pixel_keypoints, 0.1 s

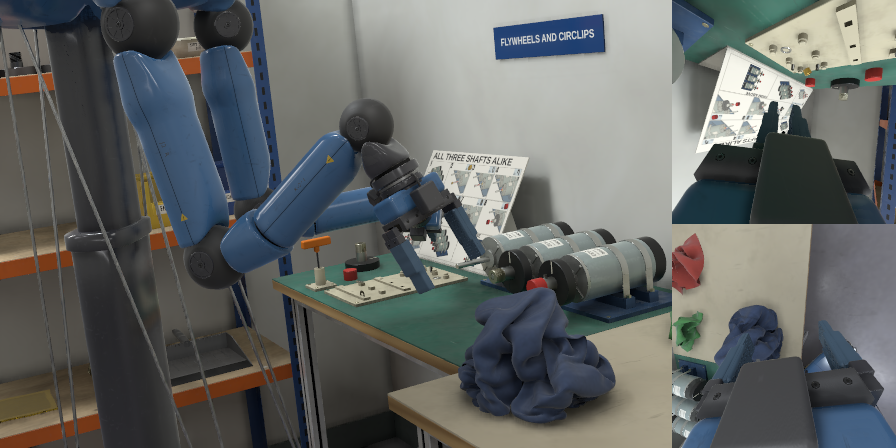R 155 58 1270, 51 86 -1, -73 43 -53, 94. L 210 24 2136, 26 36 90, -96 -2 28, 19. Camera 562, -11 -98 -18

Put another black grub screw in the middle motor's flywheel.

R567449500 L581470523580516515597510519
